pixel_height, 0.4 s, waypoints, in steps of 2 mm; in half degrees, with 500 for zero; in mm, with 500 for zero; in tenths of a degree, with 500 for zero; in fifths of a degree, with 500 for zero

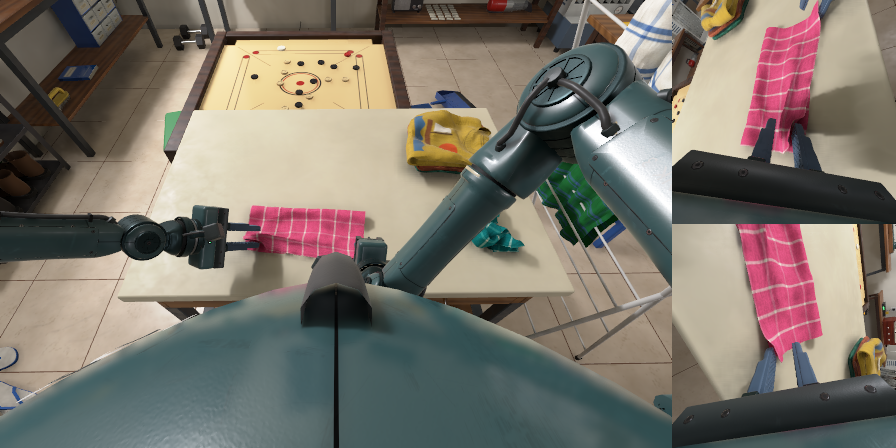R 47 546 307, -8 68 73, 8 -72 69, 24. L -174 542 347, 63 65 42, -11 61 -78, 24. Base. Head 0 55. Camera 1352, 0 82 57, 100 0 0

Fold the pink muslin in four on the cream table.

R371264418494495496500 L220242417495498504500 B500500500
